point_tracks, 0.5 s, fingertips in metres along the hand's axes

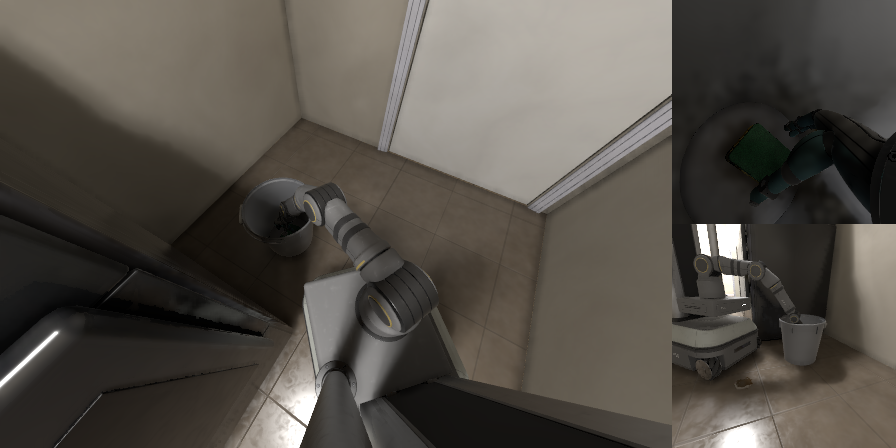R -220 28 1011, 24 54 81, -87 -25 42, 81, tips 13 -10 103, 18 89 104, 3 90 105. Camera 967, 0 -49 -87
0: (274.1, 213.9, 0.914)
1: (295.0, 232.2, 0.990)
2: (277.7, 226.3, 1.033)
3 thumb: (0.013, -0.010, 0.103)
4 index: (0.018, 0.089, 0.104)
5 middle: (0.003, 0.090, 0.105)

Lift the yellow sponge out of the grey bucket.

0: (276.2, 216.8, 0.944)
1: (296.4, 234.3, 1.020)
2: (279.6, 228.5, 1.062)
3 thumb: (0.013, -0.005, 0.105)
4 index: (0.018, 0.084, 0.105)
5 middle: (0.003, 0.085, 0.105)
